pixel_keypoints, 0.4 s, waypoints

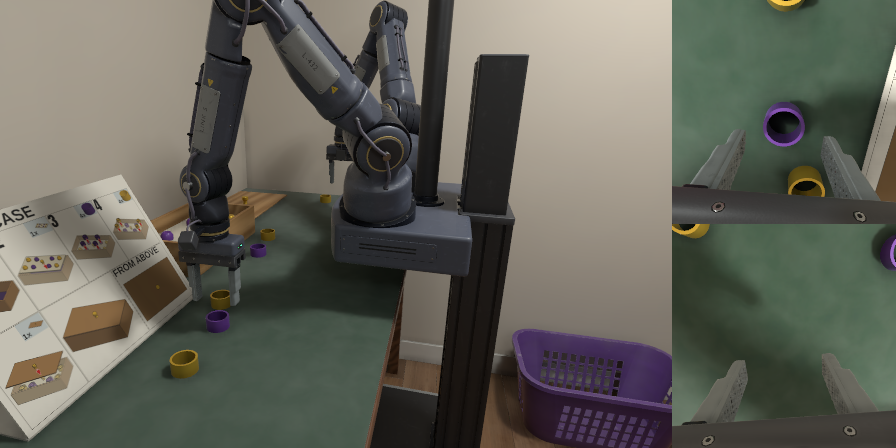R 24 -152 1525, -2 95 32, 97 10 -21, 66. L -229 136 832, -1 95 31, -97 -8 21, 67. Base. Camera 464, 2 -95 -32

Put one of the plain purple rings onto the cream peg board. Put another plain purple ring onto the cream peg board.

R547401541535449539556451541 L375523504 B500500500
